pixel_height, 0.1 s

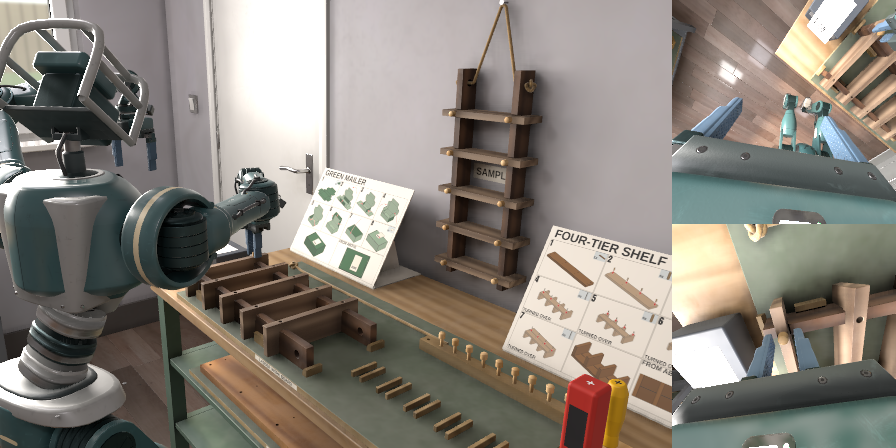R -228 545 1579, 1 100 0, 61 0 -79, 28. L -526 287 1535, 0 100 0, 88 0 -48, 110. Base. Camera 643, 0 28 96, 100 0 0

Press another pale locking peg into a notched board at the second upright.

R253249103 L134163356 B500500500
